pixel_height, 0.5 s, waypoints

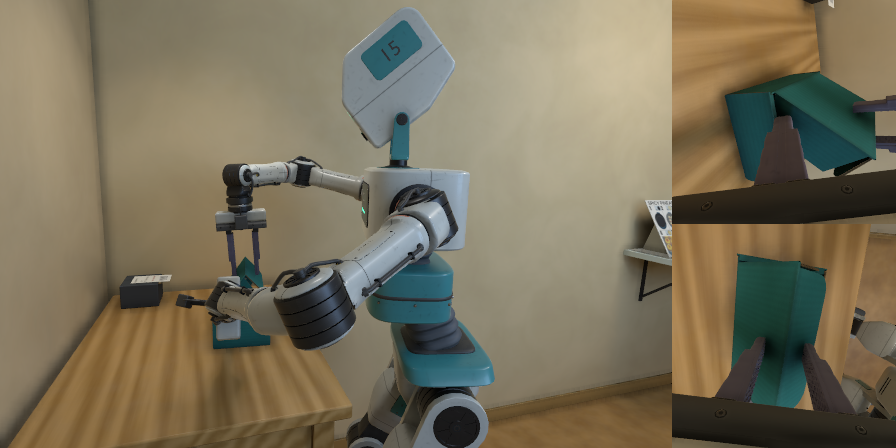R -239 299 1041, 7 100 2, 97 -7 22, 48. L -250 379 926, -20 46 87, -10 -89 45, 0. Base. Camera 468, 0 16 99, 100 -2 0

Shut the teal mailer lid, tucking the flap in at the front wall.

R246273160499500507499 L230317082508501501500 B500500500
